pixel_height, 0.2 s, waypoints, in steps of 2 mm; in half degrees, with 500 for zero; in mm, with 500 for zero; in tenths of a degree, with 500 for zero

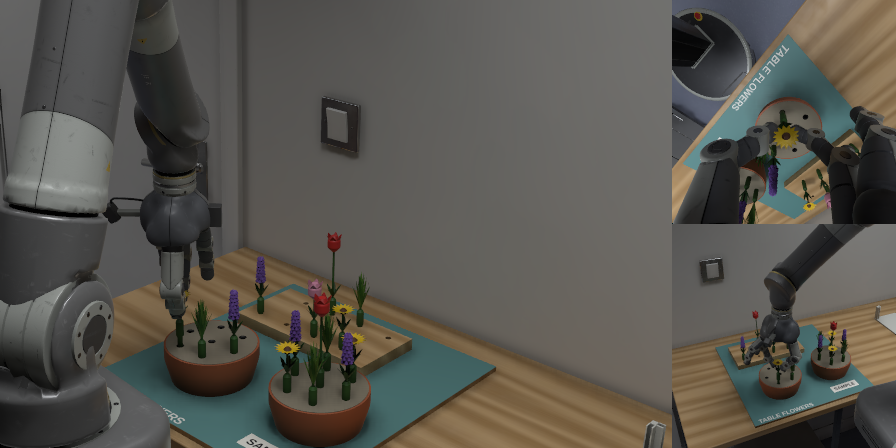R -211 687 1401, 0 100 6, 1 -6 100, 12, tips 0 -18 175, 30 95 176, 0 17 176, -30 95 176. Base. Camera 1724, 1 37 93, 100 -3 0

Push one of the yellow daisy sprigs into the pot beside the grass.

R178301515500500500488t500522490i500500500m500470487r500500500 B500500500
